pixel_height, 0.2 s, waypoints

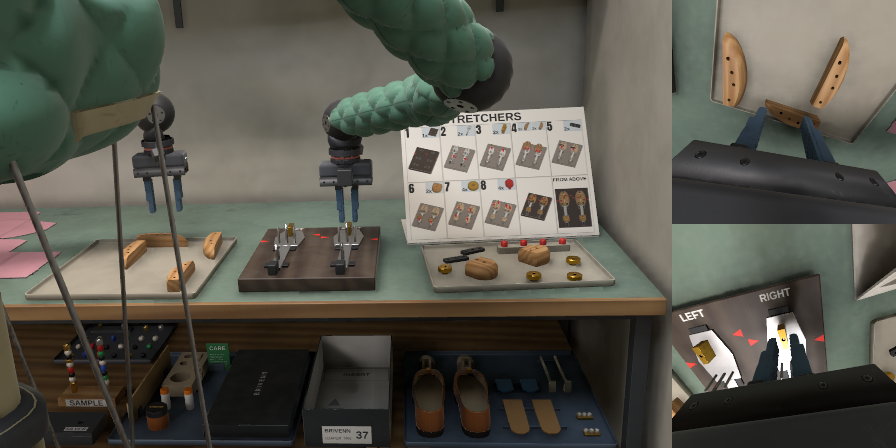R 5 431 1483, 0 100 0, 100 0 -9, 17. L -400 401 1528, 1 100 0, -100 1 -1, 48. Base. Camera 507, -1 29 96, 100 5 0

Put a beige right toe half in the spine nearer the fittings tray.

R355201108500509500501 L182199119500500500500 B500500500
